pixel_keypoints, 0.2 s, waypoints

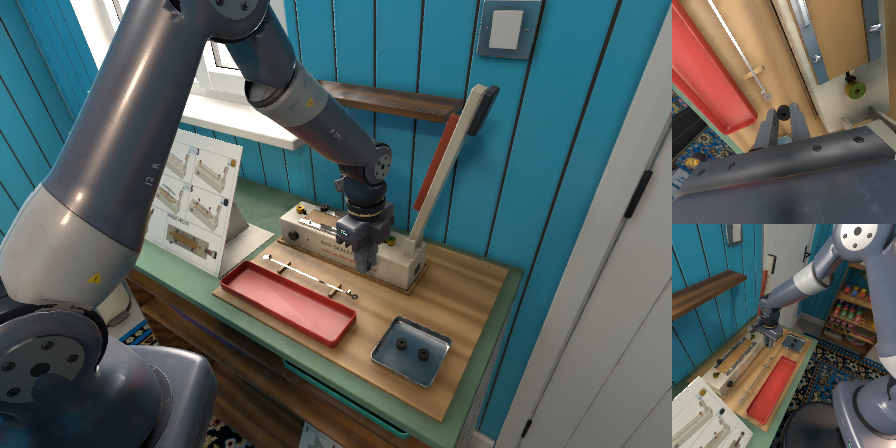R 59 76 750, 6 81 59, 69 -46 56, 19. Base. Camera 600, -6 -81 -59

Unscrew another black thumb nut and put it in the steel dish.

R547507459539586472554579454 B500500500
